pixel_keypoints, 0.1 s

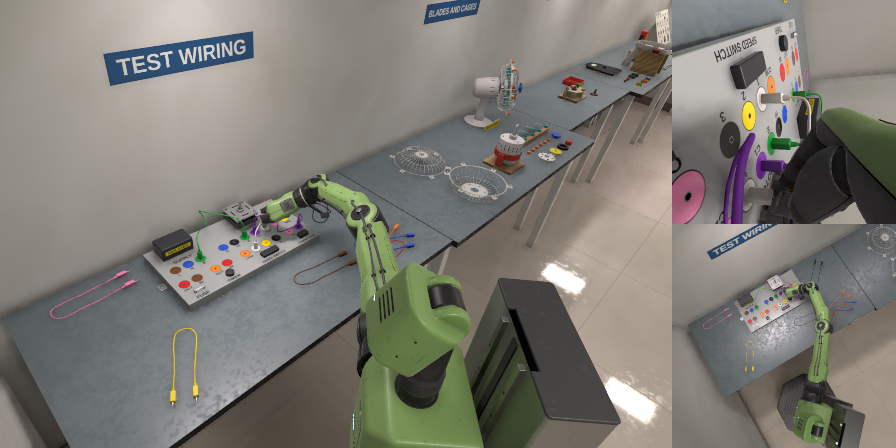R -227 -13 1455, -62 23 75, -66 36 -66, 0, tips 12 38 124, 16 52 126, 6 45 63, -10 43 56. Base. Camera 957, 9 -79 -61

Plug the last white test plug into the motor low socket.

R450481501433494501428497501t504516495i503484494m500500501r500500500 B500500500
